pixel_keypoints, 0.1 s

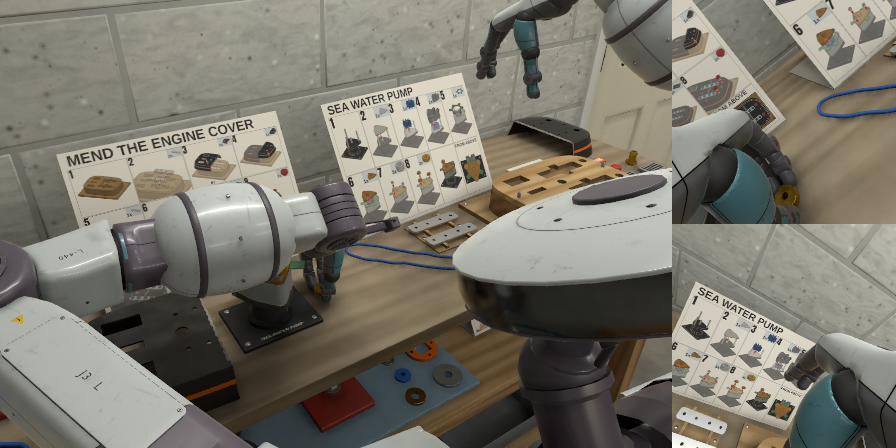R 324 -273 1012, 1 86 51, -39 -47 79, 119, tips 21 -12 152, 30 128 154, 6 128 154. L -27 114 1002, 0 84 54, 38 50 -78, 21, tips 22 -36 153, 34 -78 154, 9 -77 154. Camera 632, -2 -86 -51

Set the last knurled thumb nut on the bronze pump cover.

Rt500500500i500499501m500500500 L483502494486589500482576489t501489498i499506498m499505498
